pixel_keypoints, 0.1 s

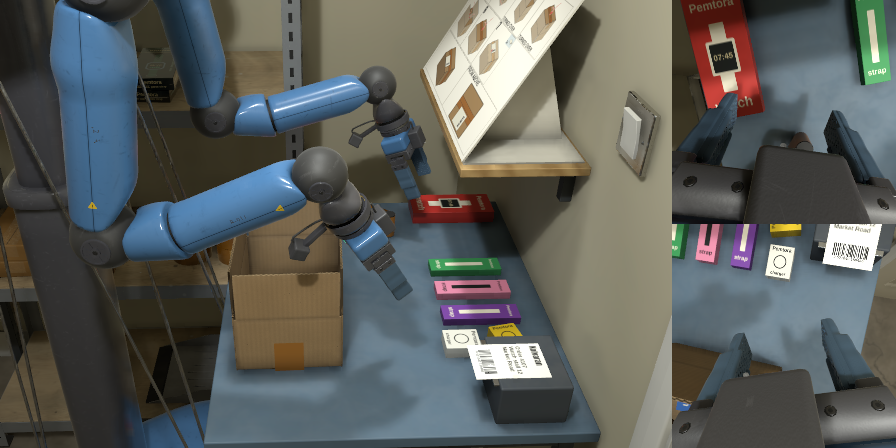R 81 77 1087, 46 64 62, 38 49 -79, 70. L 171 -90 1493, 40 81 42, -32 55 -77, 87. Base. Camera 834, 1 -85 -53

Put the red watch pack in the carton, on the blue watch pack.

R517499500 L573374527591463529597423529
